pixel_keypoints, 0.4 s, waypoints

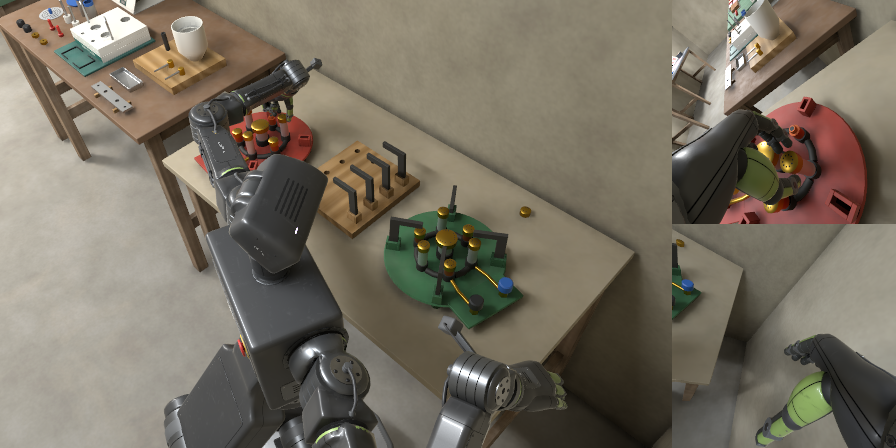R 290 287 955, 6 64 76, 92 -34 22, 96, tips 15 -12 123, 21 106 124, 4 106 125, -13 107 122, -28 104 102. L -163 -333 1790, 7 65 76, 73 48 -48, 36, tips 15 -21 124, 24 -73 126, 6 -72 125, -10 -40 66, -21 -40 59. Base. Camera 2082, -6 -65 -76

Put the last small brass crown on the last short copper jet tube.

R690711500 L438268480450324481438313481t500500500m500499500r500500500l500500500 B500500500
